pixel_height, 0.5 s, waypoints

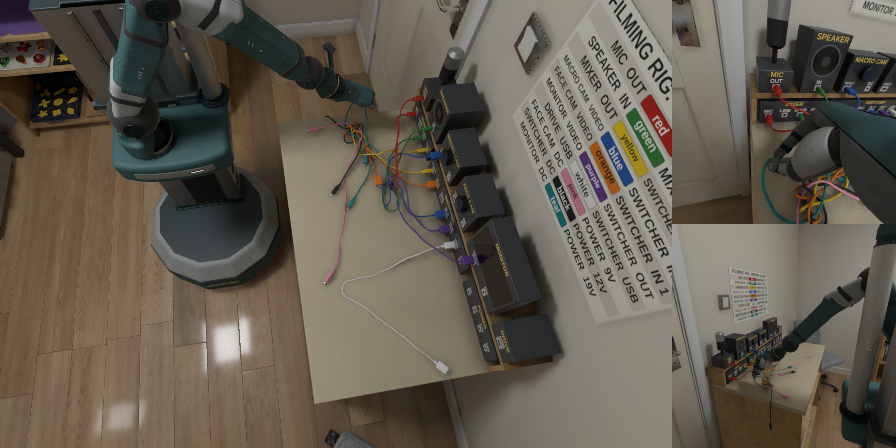R 114 897 756, 21 85 48, 92 0 -40, 0, tips 15 39 124, 16 56 126, 6 44 73. Base. Camera 996, 3 92 38, 100 -4 0

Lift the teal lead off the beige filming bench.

R365091126513509494500t501502499i500498499m500500499 B500500500
